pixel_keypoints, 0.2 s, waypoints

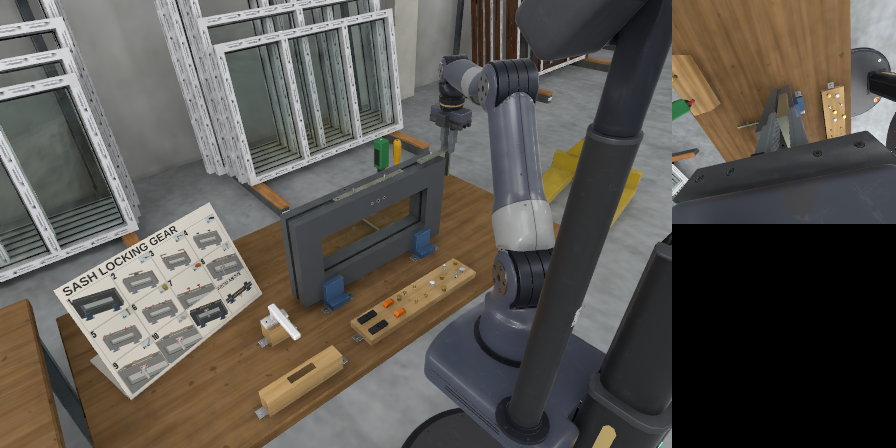R 326 -224 1294, 6 82 57, 62 41 -67, 15. Base. Camera 1629, -6 -82 -57

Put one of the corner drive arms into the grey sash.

R614324495608382491614385500
